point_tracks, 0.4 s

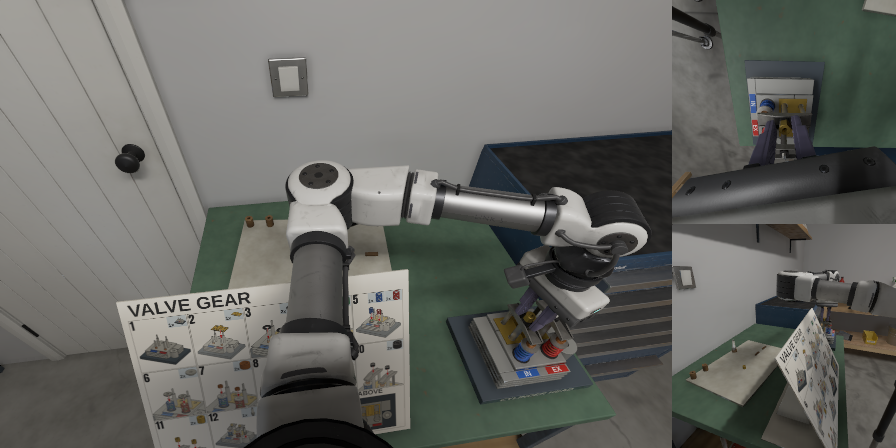R 335 159 554, 0 71 71, -38 -65 66, 22. Base. Camera 658, 0 -71 -70
0: (564.7, 273.4, 0.470)
1: (539.4, 325.6, 0.540)
2: (520.5, 305.1, 0.568)
base: (0.000, 0.000, 0.000)

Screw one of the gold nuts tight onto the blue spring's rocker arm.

0: (564.7, 272.9, 0.470)
1: (543.0, 321.0, 0.546)
2: (516.9, 308.5, 0.563)
